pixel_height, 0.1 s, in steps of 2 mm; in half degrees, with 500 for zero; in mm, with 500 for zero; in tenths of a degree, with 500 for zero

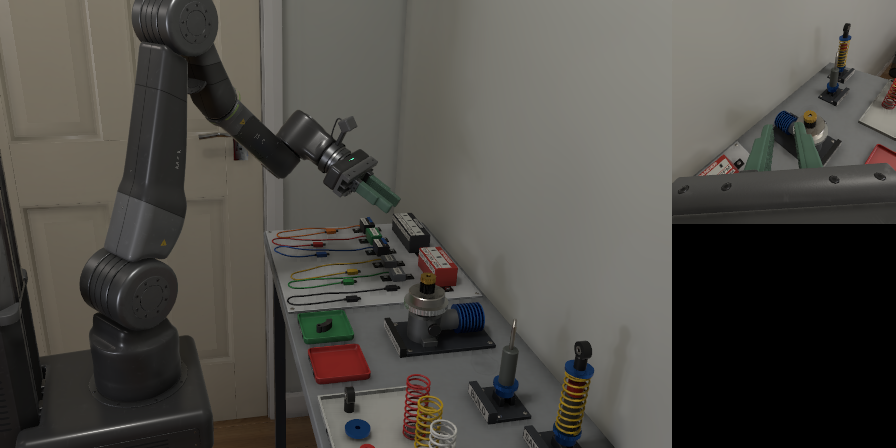R 112 443 1171, 77 47 -44, -52 7 -85, 23. Base. Camera 1503, 1 39 92, 100 -2 0

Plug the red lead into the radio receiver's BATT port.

R377194526501486504497 B500500500
